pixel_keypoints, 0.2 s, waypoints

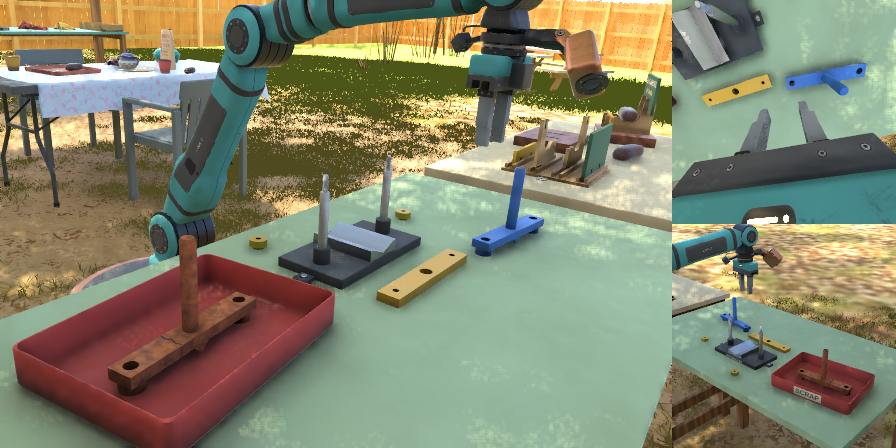R 238 -136 904, -6 94 34, 66 -22 72, 40. Base. Camera 372, 6 -94 -35

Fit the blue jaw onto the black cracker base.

R689256552668373551685366548
